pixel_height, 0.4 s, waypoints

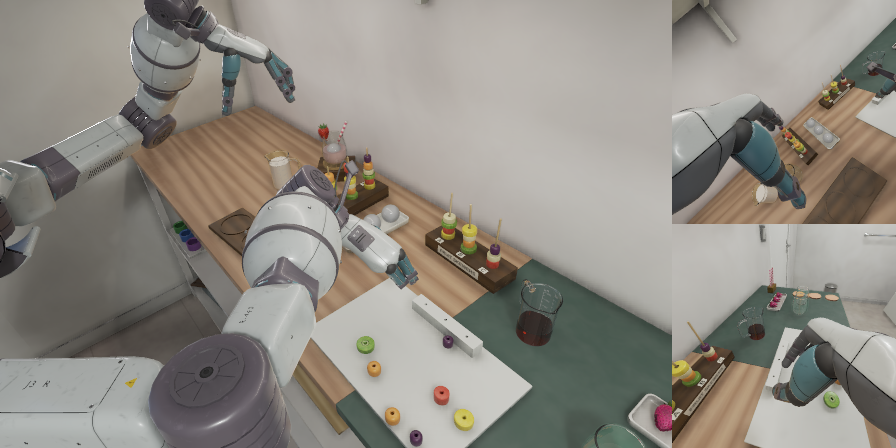R 62 624 654, 39 88 28, 55 3 -84, 18, tips 21 31 154, 23 85 155, 9 54 93. L -214 358 955, 0 100 0, -95 0 -32, 119, tips 21 14 152, 30 -130 154, 6 -130 154. Base. Camera 756, -7 60 80, 99 11 0

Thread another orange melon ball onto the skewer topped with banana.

R361343082497500500499t500500500i500500500m499500500 L257100398500500500500 B500500500
